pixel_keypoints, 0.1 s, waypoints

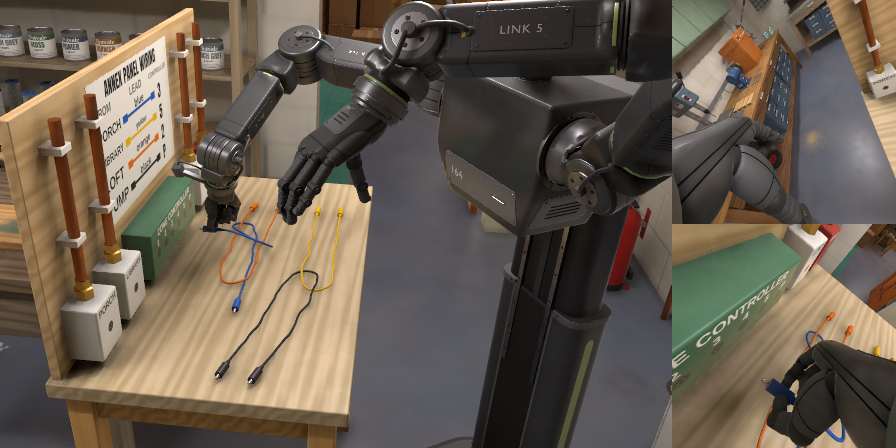R -258 18 1344, -18 97 18, 5 -18 98, 2, tips 15 29 90, 15 48 92, 5 38 53, -9 36 48, -18 34 43. L -12 -25 738, -4 88 47, 91 -17 39, 81, tips 13 10 103, 18 -89 104, 3 -90 105, -11 -90 102, -24 -88 86. Base. Camera 735, 4 -88 -47

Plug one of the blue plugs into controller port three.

R360433508351517510352515505t503518489i504482488m500500501r500500500l500500500 L492314500 B500500501
